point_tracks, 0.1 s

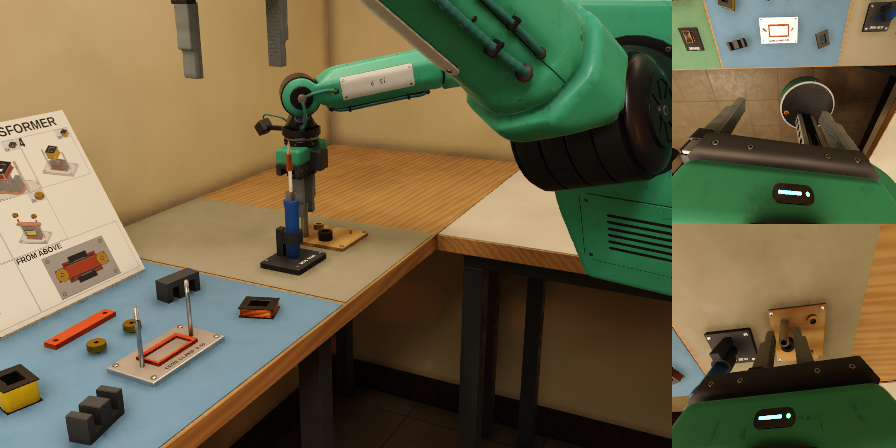R -59 -30 1363, 2 95 32, 44 -29 85, 26. L -106 -176 796, 2 95 32, 66 -25 71, 110. Base. Camera 466, -2 -95 -32
0: (300.8, 143.0, 1.325)
1: (297.2, 210.3, 1.343)
2: (309.0, 203.5, 1.382)
10: (228.6, -59.1, 0.758)
11: (279.1, 54.2, 0.842)
12: (188.5, 66.0, 0.750)
base: (0.000, 0.000, 0.000)

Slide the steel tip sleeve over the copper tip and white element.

0: (300.9, 151.3, 1.329)
1: (297.2, 218.2, 1.348)
2: (309.0, 211.2, 1.387)
10: (229.0, -59.1, 0.758)
11: (279.2, 54.3, 0.842)
12: (188.6, 65.9, 0.750)
